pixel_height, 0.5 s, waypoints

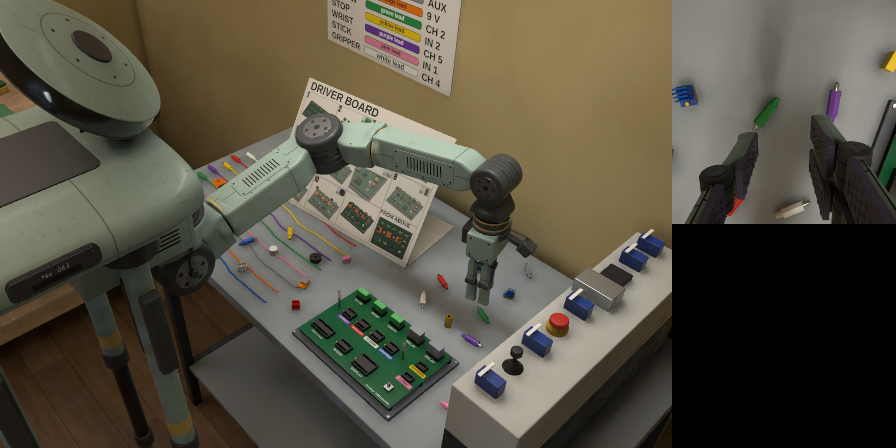R 279 895 899, 4 100 -5, -57 -1 -82, 37. Base. Camera 995, 0 63 77, 100 0 0

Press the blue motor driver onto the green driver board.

R513273067505480505500 B500500500
